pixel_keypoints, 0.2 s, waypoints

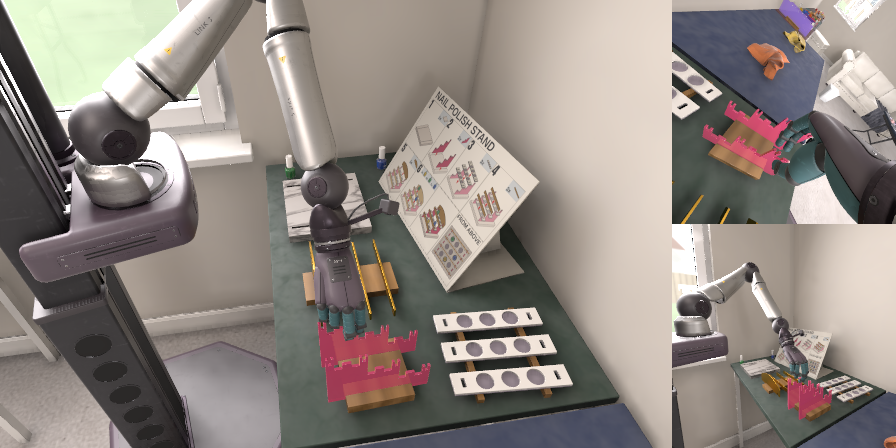R 24 166 789, 3 75 67, 19 65 -74, 20, tips 15 29 124, 24 64 126, 6 64 125, -10 40 66, -21 39 60. Base. Camera 1544, -3 -75 -67

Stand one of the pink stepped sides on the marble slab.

R512590524510645519515670525t500500500i500500500m500499499r500500499l501500499 B499500500
